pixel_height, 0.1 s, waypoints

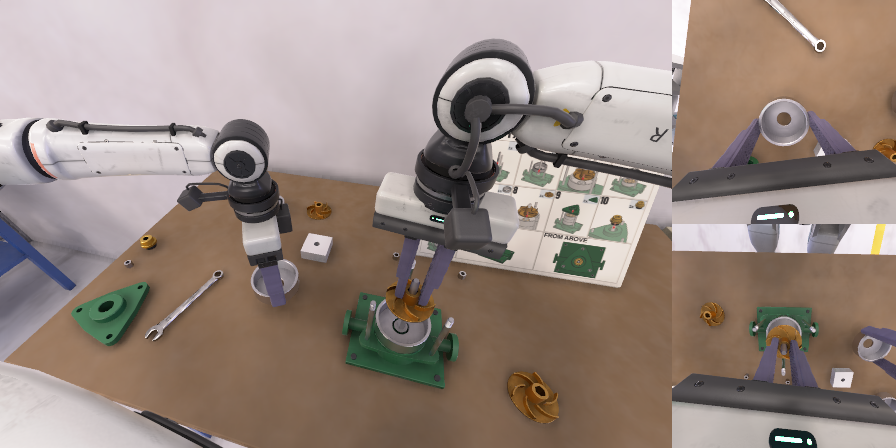R 108 321 212, 0 100 0, -93 0 37, 21. L -115 414 301, 0 100 0, -27 0 96, 87. Base. Head 21 43. Camera 480, 0 68 74, 100 0 0

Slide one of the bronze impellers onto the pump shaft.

R408301129501499500479 L274276069500500500490 B500500500 E499500
